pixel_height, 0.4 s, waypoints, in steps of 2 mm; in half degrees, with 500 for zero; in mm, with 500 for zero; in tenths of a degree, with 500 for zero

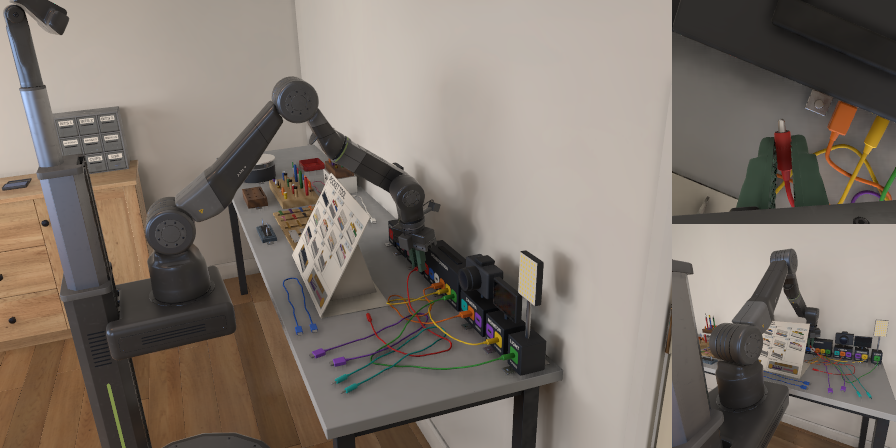R 176 733 1502, 13 99 12, 68 0 -73, 11. Base. Camera 1619, -3 37 93, 100 7 0

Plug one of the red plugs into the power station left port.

R410264430500550499490 B500500500
